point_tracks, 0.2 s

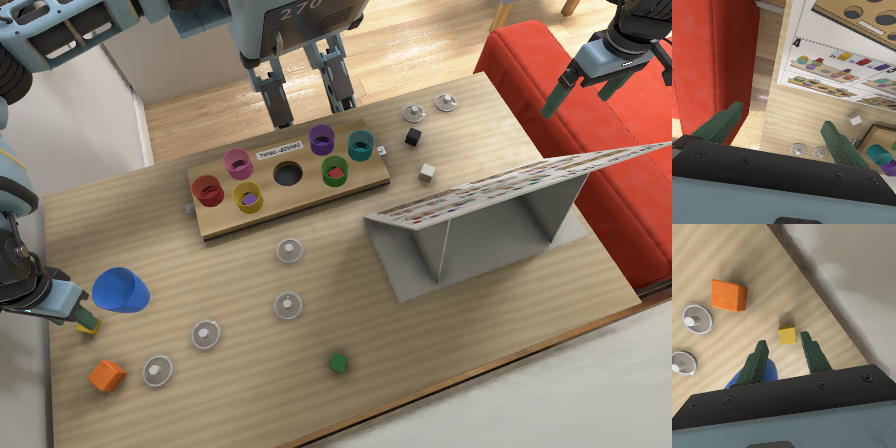R -449 165 664, -2 56 83, -99 -13 6, 46. L 431 -219 688, 0 41 91, -94 31 -14, 110. Base. Camera 732, -1 -41 -91
0: (28.9, 290.1, 0.564)
1: (91.7, 321.7, 0.662)
2: (55.4, 316.2, 0.666)
10: (622.3, 44.1, 0.579)
11: (545.1, 110.0, 0.679)
12: (607.4, 90.9, 0.697)
base: (0.000, 0.000, 0.000)

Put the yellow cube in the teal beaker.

0: (29.5, 290.3, 0.565)
1: (92.1, 321.8, 0.662)
2: (55.8, 316.3, 0.667)
10: (622.5, 43.8, 0.579)
11: (545.3, 109.9, 0.679)
12: (607.6, 90.7, 0.697)
